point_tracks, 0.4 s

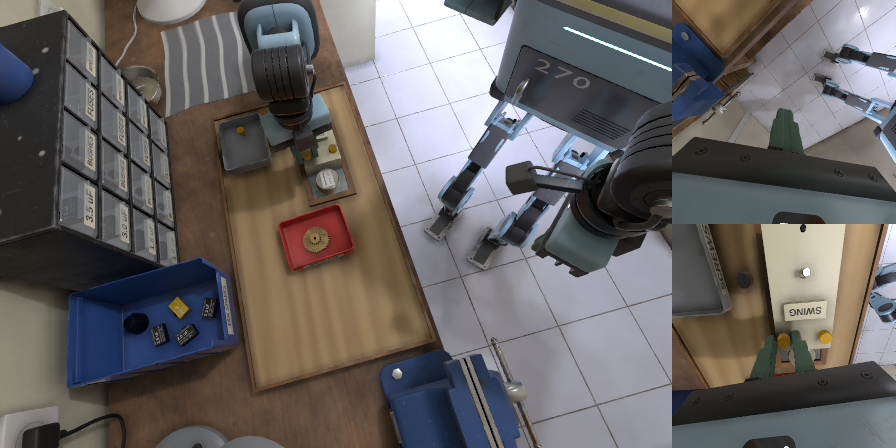R -59 -140 671, 9 35 93, 92 -40 6, 22. L 274 28 441, 9 35 93, 58 -78 23, 0. Base. Camera 1532, -9 -34 -93
0: (293.1, 113.5, 0.559)
1: (295.5, 156.9, 0.669)
2: (315.0, 148.8, 0.672)
10: (603.0, 208.2, 0.329)
11: (546.9, 238.0, 0.443)
12: (540.3, 250.1, 0.438)
base: (0.000, 0.000, 0.000)

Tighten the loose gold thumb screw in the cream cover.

0: (293.0, 113.4, 0.559)
1: (302.2, 161.9, 0.664)
2: (308.2, 144.0, 0.678)
10: (602.9, 208.2, 0.329)
11: (546.9, 237.9, 0.443)
12: (540.3, 250.0, 0.439)
